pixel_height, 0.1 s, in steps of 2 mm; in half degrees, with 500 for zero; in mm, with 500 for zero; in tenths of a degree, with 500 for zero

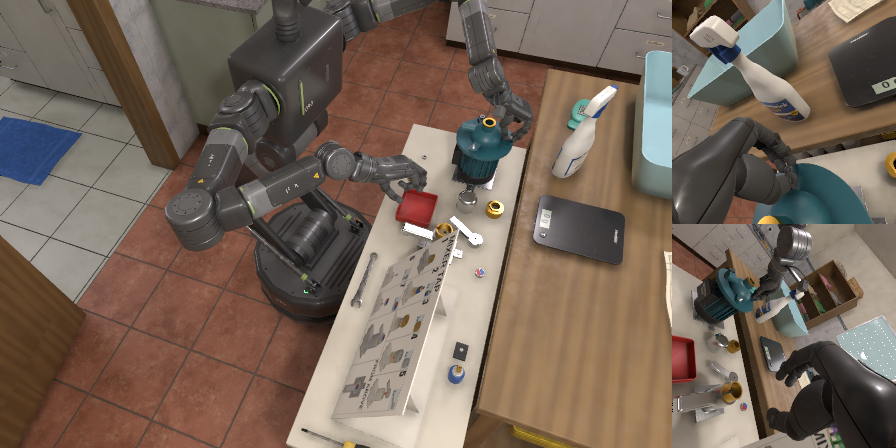R 129 912 717, 43 88 -18, 83 -31 47, 35, tips 15 22 124, 23 72 126, 6 72 125, -10 40 66, -21 39 59. L 440 1002 976, 0 100 0, -100 0 1, 6, tips 16 -36 125, 24 -56 125, 7 -56 125, -10 -40 59, -21 -40 53. Base. Camera 1976, -3 82 57, 100 4 0

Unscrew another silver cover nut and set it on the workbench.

R407191532500500500501t500499500m500500500r499500500l500499500 L510134488500500500494t500484494i498505498m499507496r500499498l500499498
